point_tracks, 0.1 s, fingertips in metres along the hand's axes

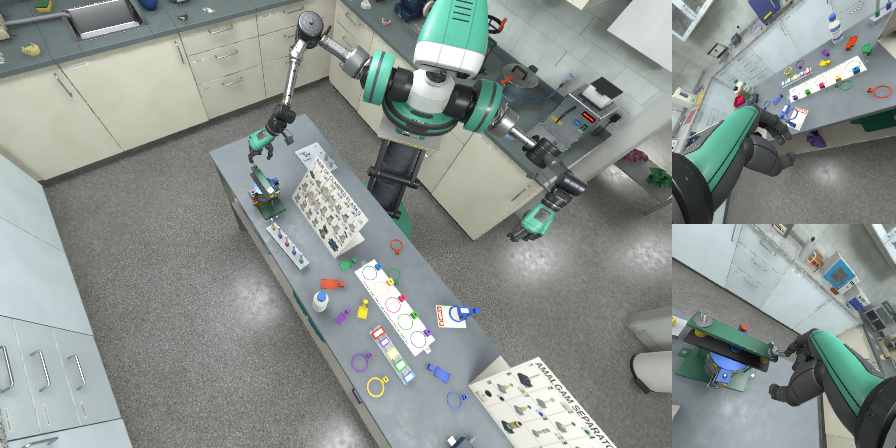R -302 -264 1247, -15 46 88, -90 30 -31, 32, tips 15 17 125, 14 85 125, 6 44 74, -10 40 66, -21 39 59. L 615 29 1064, -10 46 88, 62 -67 41, 18, tips 15 -31 124, 23 -64 125, 6 -63 125, -10 -40 66, -22 -39 59. Base. Camera 1214, 10 -45 -88
0: (258.3, 137.0, 1.142)
1: (266.7, 156.4, 1.255)
2: (254.1, 159.4, 1.239)
3 thumb: (0.015, 0.017, 0.125)
4 index: (0.014, 0.085, 0.125)
5 middle: (0.006, 0.044, 0.074)
6 ring: (-0.010, 0.040, 0.066)
7 little: (-0.021, 0.039, 0.059)
10: (536.5, 214.8, 0.958)
11: (515.0, 227.7, 1.072)
12: (510.8, 235.2, 1.056)
13 thumb: (0.015, -0.031, 0.124)
14 index: (0.023, -0.064, 0.125)
15 middle: (0.006, -0.063, 0.125)
16 ring: (-0.010, -0.040, 0.066)
17 little: (-0.022, -0.039, 0.059)
base: (0.000, 0.000, 0.000)

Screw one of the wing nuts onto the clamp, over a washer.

0: (259.3, 137.1, 1.142)
1: (267.2, 156.4, 1.255)
2: (255.6, 159.3, 1.240)
4 index: (0.014, 0.076, 0.125)
5 middle: (0.006, 0.044, 0.073)
7 little: (-0.022, 0.039, 0.058)
10: (536.7, 215.0, 0.958)
11: (515.2, 227.9, 1.072)
12: (511.0, 235.4, 1.057)
13 thumb: (0.015, -0.030, 0.124)
14 index: (0.024, -0.064, 0.125)
17 little: (-0.021, -0.039, 0.059)
